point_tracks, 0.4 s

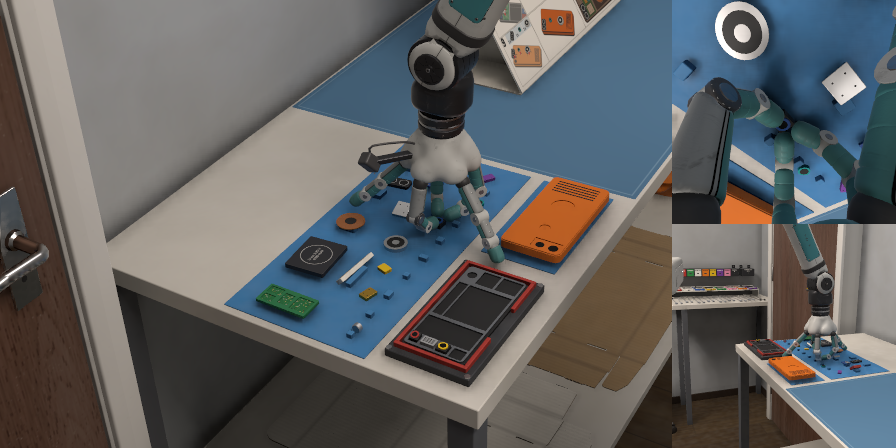R 139 -4 1525, 3 80 59, 60 -49 63, 14, tips 0 -14 134, 111 -36 131, 9 12 134, -9 13 134, -112 -36 129. Base. Camera 874, -6 -82 -57
0: (439.5, 145.8, 1.453)
1: (430.4, 226.3, 1.514)
2: (443.8, 214.2, 1.535)
3: (0.000, -0.014, 0.134)
4: (0.111, -0.036, 0.131)
5: (0.009, 0.012, 0.134)
6: (-0.009, 0.013, 0.134)
7: (-0.112, -0.036, 0.129)
base: (0.000, 0.000, 0.000)

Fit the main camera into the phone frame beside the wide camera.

0: (439.8, 144.5, 1.451)
1: (431.3, 224.7, 1.513)
2: (443.5, 213.6, 1.532)
3: (0.000, -0.013, 0.131)
4: (0.110, -0.036, 0.131)
5: (0.008, 0.010, 0.132)
6: (-0.008, 0.012, 0.131)
7: (-0.108, -0.035, 0.132)
